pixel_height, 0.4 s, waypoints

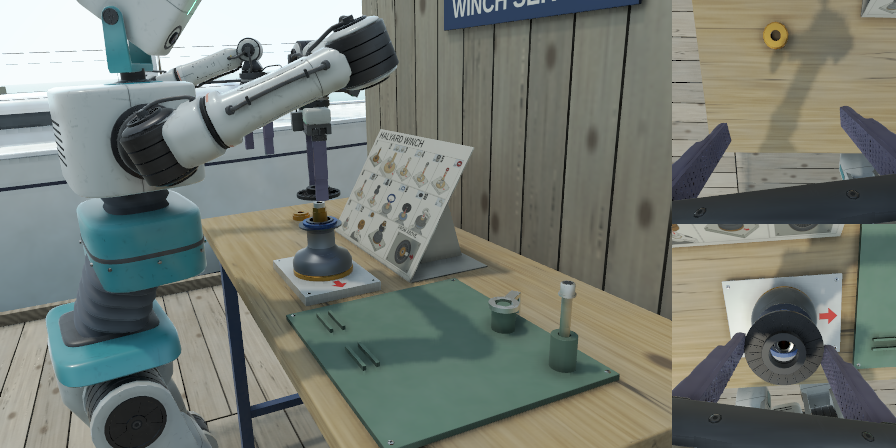R -48 243 1083, 0 100 0, 17 0 -99, 89. L -226 211 1511, 0 100 0, 51 0 -86, 128. Base. Camera 429, -1 28 96, 100 5 0

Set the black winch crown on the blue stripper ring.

R318191181500500500490 L258146219 B500500500
